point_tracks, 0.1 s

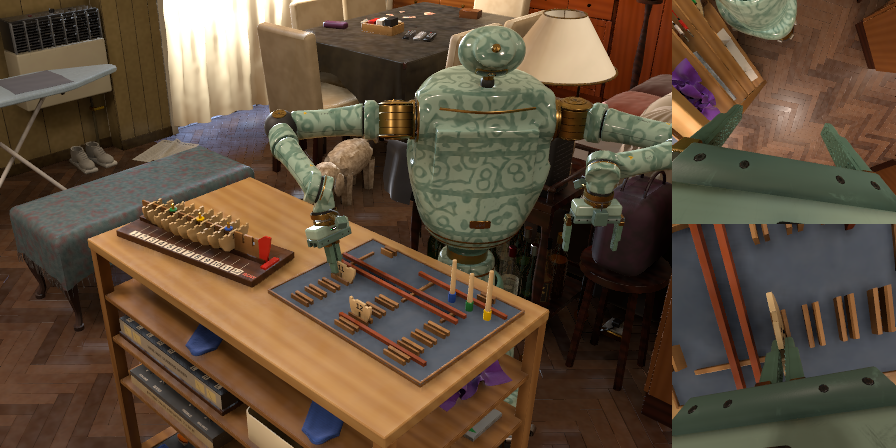R 1 110 1890, 22 94 26, -72 33 -61, 6. L 638 54 1865, 1 88 47, 100 0 -1, 110. Base. Camera 1016, -1 -88 -47
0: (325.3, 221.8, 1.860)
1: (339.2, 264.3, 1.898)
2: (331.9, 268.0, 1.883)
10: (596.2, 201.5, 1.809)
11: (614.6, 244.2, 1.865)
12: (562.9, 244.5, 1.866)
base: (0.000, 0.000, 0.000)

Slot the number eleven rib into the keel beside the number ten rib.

0: (325.1, 220.1, 1.858)
1: (338.2, 263.2, 1.895)
2: (332.5, 266.0, 1.883)
10: (596.2, 201.4, 1.809)
11: (614.6, 244.2, 1.865)
12: (562.8, 244.4, 1.866)
